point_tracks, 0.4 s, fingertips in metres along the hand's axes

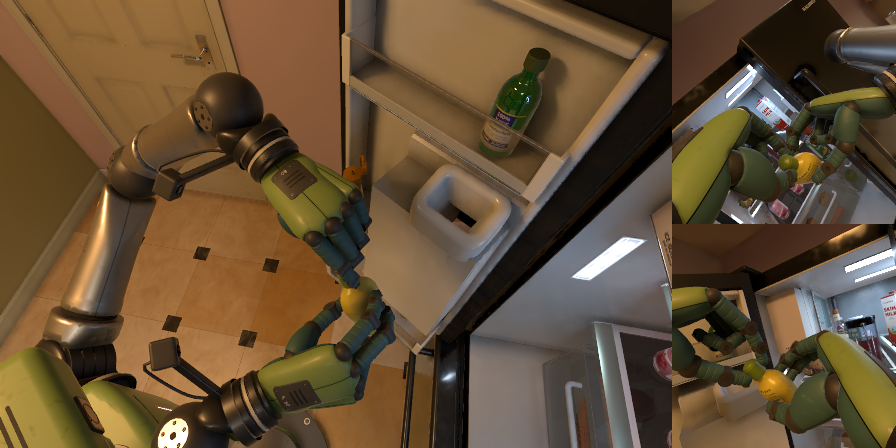R 28 93 435, 51 -54 67, 76 -8 -64, 29, tips 15 24 124, 23 69 125, 5 67 125, -10 43 56, -22 42 51. L 9 55 418, 46 73 50, -46 -28 84, 4, tips 13 -34 124, 15 -61 125, 7 -44 67, -10 -40 59, -21 -39 54. Camera 1901, -2 -52 -86
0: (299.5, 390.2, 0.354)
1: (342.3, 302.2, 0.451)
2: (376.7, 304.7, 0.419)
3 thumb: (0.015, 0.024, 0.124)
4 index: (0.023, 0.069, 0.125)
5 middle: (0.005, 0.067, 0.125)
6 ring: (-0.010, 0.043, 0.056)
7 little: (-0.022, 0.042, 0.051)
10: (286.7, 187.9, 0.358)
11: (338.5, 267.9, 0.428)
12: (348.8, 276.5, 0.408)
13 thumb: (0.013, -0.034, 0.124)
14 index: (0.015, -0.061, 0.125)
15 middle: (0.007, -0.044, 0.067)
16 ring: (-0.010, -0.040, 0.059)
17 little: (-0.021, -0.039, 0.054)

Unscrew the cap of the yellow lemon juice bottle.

0: (298.9, 390.9, 0.354)
1: (346.9, 302.9, 0.445)
2: (370.8, 304.7, 0.423)
3 thumb: (0.017, 0.044, 0.119)
4 index: (0.022, 0.058, 0.122)
5 middle: (0.006, 0.060, 0.122)
10: (285.5, 187.2, 0.360)
11: (335.7, 273.3, 0.422)
12: (351.4, 269.4, 0.414)
13 thumb: (0.017, -0.053, 0.117)
14 index: (0.019, -0.042, 0.118)
15 middle: (0.007, -0.044, 0.064)
16 ring: (-0.010, -0.041, 0.057)
17 little: (-0.021, -0.041, 0.052)
